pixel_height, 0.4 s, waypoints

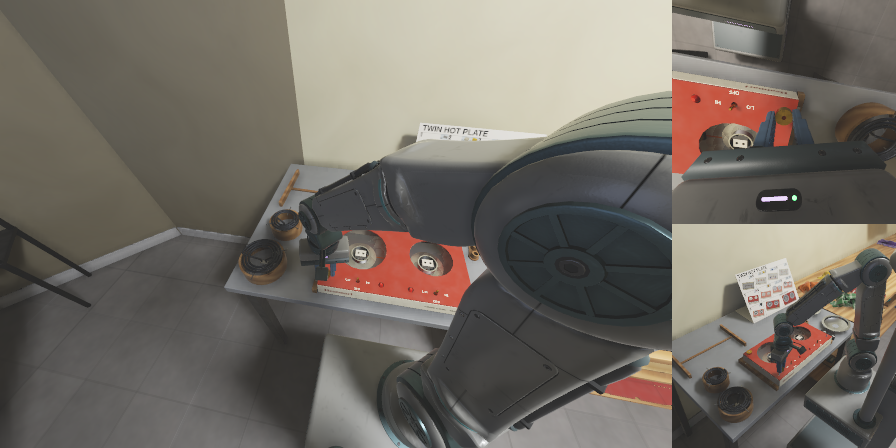R -27 525 299, 0 100 0, -100 0 -9, 24. Base. Camera 634, 0 75 66, 100 0 0

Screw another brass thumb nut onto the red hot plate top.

R325271107500500500476 B500500500
